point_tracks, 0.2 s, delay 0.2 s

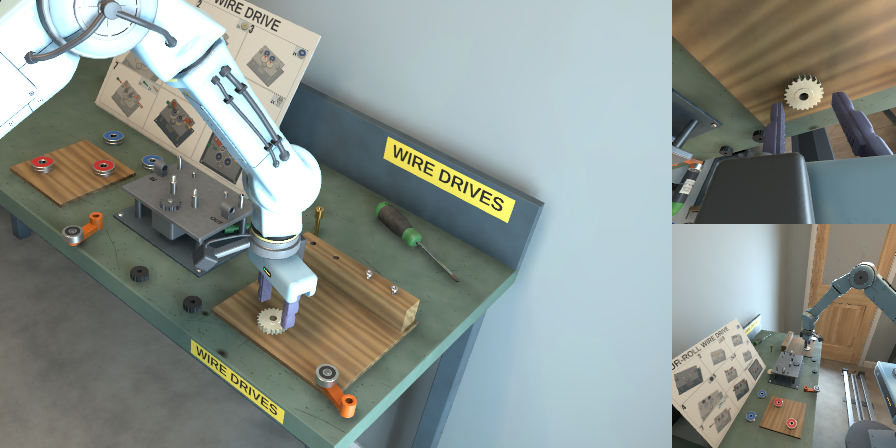R -95 97 992, -15 79 59, 58 55 -60, 48. Base. Camera 707, 14 -80 -59
0: (274.3, 224.5, 0.921)
1: (253.2, 278.8, 1.012)
2: (279.1, 308.9, 0.972)
base: (0.000, 0.000, 0.000)

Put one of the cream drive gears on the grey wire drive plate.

0: (273.1, 237.9, 0.932)
1: (252.5, 290.1, 1.024)
2: (278.1, 320.5, 0.983)
